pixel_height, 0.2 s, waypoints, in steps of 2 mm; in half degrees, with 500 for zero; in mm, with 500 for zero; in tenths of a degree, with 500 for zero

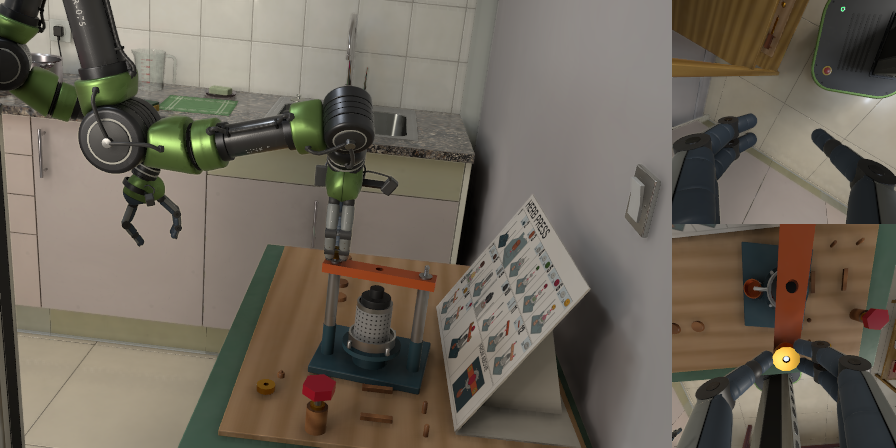R 44 461 1120, 0 100 -2, -6 -2 -100, 22, tips 0 -19 146, 12 19 147, -12 21 147. L -353 657 1578, 23 97 8, -92 25 -30, 59, tips 0 39 145, 12 -37 146, -12 -37 146. Base. Camera 1500, 3 35 94, 100 -9 0

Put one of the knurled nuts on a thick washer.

R337246519500500500506t500496500i500504500m500504500 L156234421500500500501t500500500i500500500m500500500 B500500500
